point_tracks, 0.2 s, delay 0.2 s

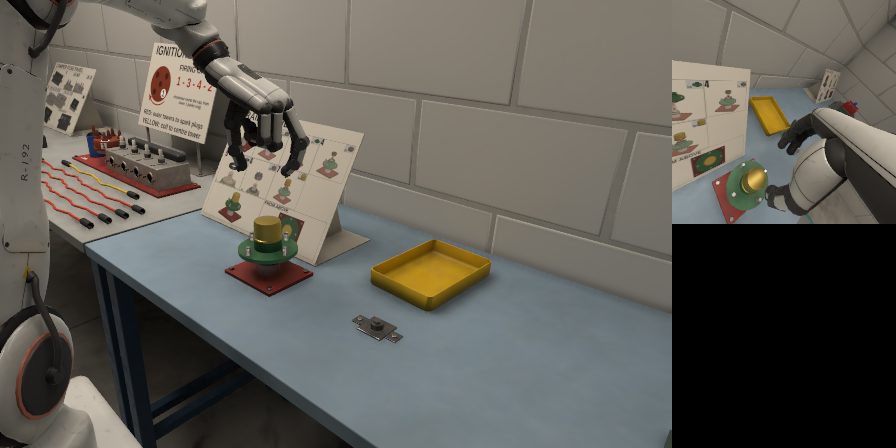R -133 -114 921, -2 92 39, 98 9 -17, 70, tips 21 21 176, 34 112 178, 9 112 178, -14 57 94, -30 55 84. Camera 492, 2 -92 -39
0: (261.3, 96.6, 0.874)
1: (241.1, 160.3, 0.929)
2: (286.9, 163.7, 0.913)
3: (0.021, 0.021, 0.176)
4: (0.034, 0.112, 0.178)
5: (0.009, 0.112, 0.178)
6: (-0.014, 0.057, 0.094)
7: (-0.030, 0.055, 0.084)

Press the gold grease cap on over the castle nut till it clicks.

done
